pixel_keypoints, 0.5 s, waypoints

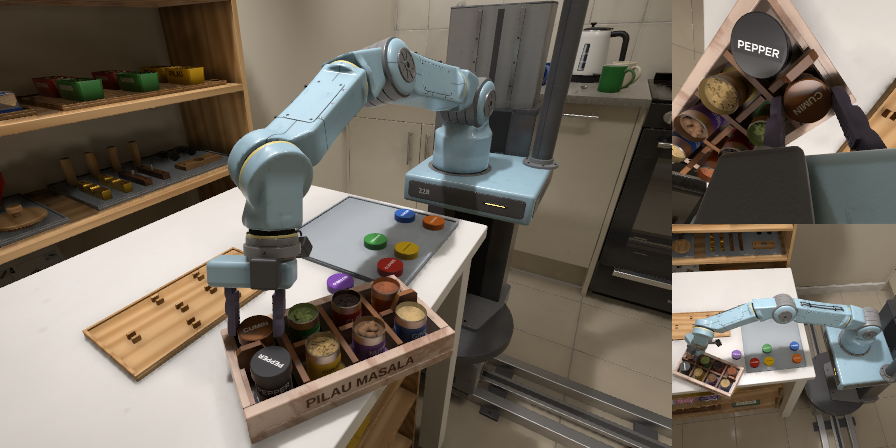R -78 128 480, 0 99 12, -100 -1 9, 46. Base. Camera 400, -3 -89 -46

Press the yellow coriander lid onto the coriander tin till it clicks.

R436504492470645492407643496 B500501500
